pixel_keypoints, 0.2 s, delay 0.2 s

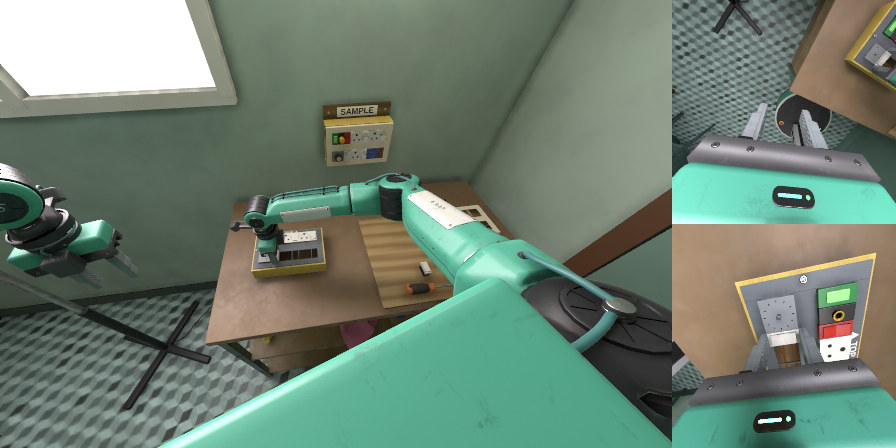R -208 105 769, 0 66 75, -12 -75 65, 43. L -434 102 439, -1 66 75, 92 -30 27, 48. Base. Head -24 49. Camera 714, 0 -66 -75

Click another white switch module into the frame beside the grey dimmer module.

R431513506438555510439536501 L224519507299566505259585505 B500500500 E501500
